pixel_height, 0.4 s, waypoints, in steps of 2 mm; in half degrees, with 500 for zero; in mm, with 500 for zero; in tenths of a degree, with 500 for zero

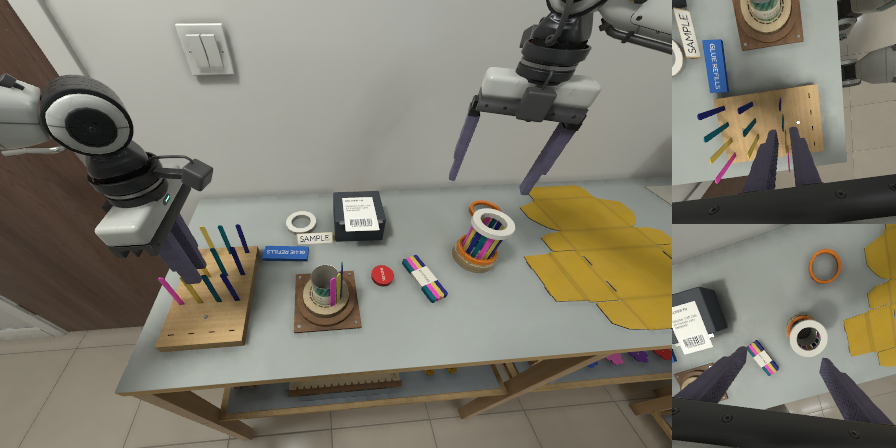R 272 275 381, 0 100 0, 93 0 -36, 108. L -237 366 250, 1 100 0, 8 -1 -100, 18. Base. Camera 1321, 0 72 70, 100 0 0

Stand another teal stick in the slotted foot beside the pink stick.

R488177524 L197276467500500501500 B500500500
